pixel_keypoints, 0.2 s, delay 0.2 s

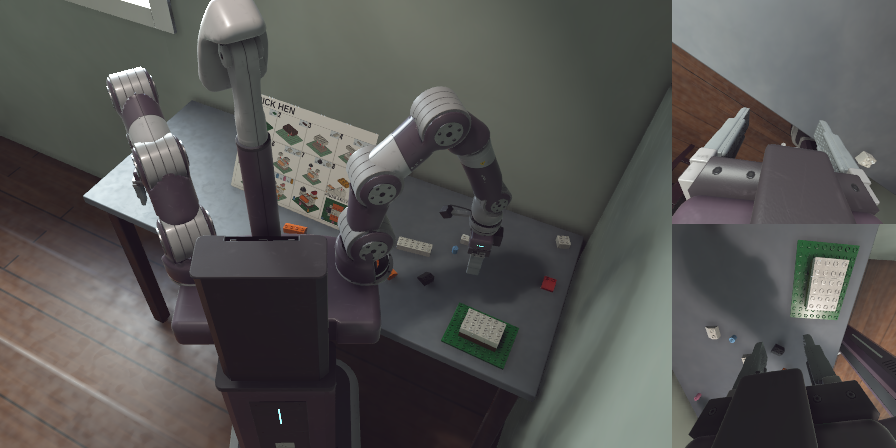R 333 86 1366, 1 67 75, -25 72 -64, 53. L -487 -70 1593, 0 66 75, 100 0 1, 94. Base. Camera 1252, 0 -66 -75

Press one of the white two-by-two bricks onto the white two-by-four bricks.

R638436498629473499632507498 L317415500347461500307462500 B500500500
